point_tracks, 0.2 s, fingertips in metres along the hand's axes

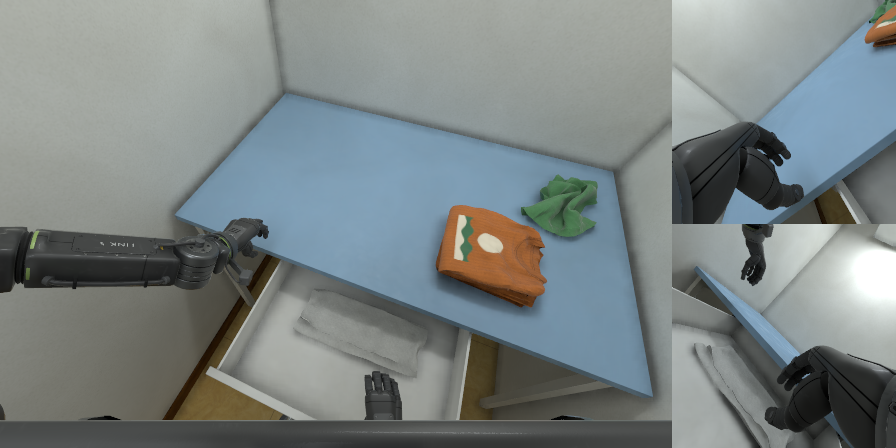R 70 337 599, 0 9 100, 0 -100 9, 30, tips 13 18 105, 18 61 105, 3 61 105, -11 61 102, -23 63 92. L -179 46 688, 9 36 93, -33 89 -32, 33, tips 13 -16 105, 18 -62 105, 3 -62 105, -11 -62 102, -24 -63 92. Base. Head 0 54. Camera 1499, 0 -58 -81
0: (378.2, 425.1, 0.479)
1: (369.8, 403.3, 0.597)
2: (369.5, 377.2, 0.601)
3 thumb: (0.013, 0.018, 0.105)
4 index: (0.018, 0.061, 0.105)
5 middle: (0.003, 0.061, 0.105)
6 ring: (-0.011, 0.061, 0.102)
7 little: (-0.023, 0.063, 0.092)
10: (237.4, 223.9, 0.577)
11: (253.1, 253.2, 0.680)
12: (262.4, 232.4, 0.697)
13 thumb: (0.013, -0.016, 0.105)
14 index: (0.018, -0.062, 0.105)
15 middle: (0.003, -0.062, 0.105)
16 ring: (-0.011, -0.062, 0.102)
17 little: (-0.024, -0.063, 0.092)
base: (0.000, 0.000, 0.000)
head: (0.000, 0.951)

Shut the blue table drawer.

0: (379.9, 424.4, 0.480)
1: (371.1, 402.9, 0.597)
2: (370.7, 376.7, 0.602)
3 thumb: (0.012, 0.017, 0.105)
6 ring: (-0.011, 0.062, 0.102)
10: (239.0, 223.5, 0.578)
11: (254.4, 252.9, 0.680)
12: (263.8, 232.0, 0.697)
13 thumb: (0.013, -0.016, 0.104)
17 little: (-0.023, -0.063, 0.092)
base: (-0.008, 0.017, -0.037)
